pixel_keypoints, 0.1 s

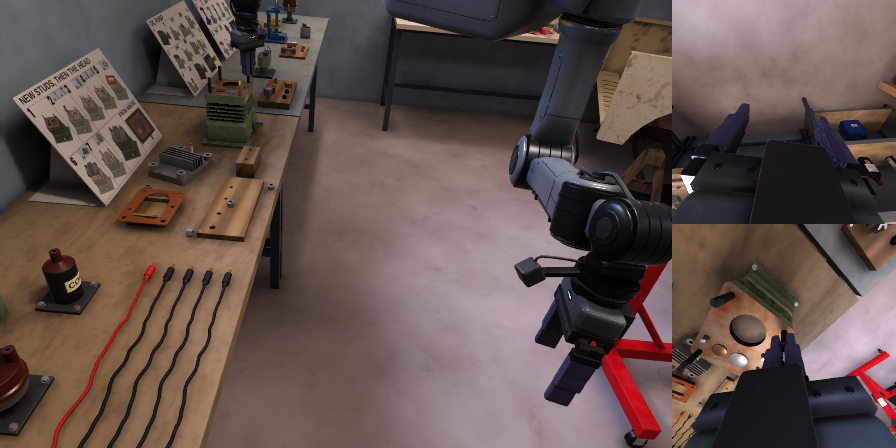R -280 -490 1509, -8 82 56, 67 -37 64, 8. L 286 184 622, -19 84 50, -25 45 -86, 94. Base. Camera 673, 8 -82 -57

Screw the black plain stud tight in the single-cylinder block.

R411210500408270503414269497 L756602500 B500500500
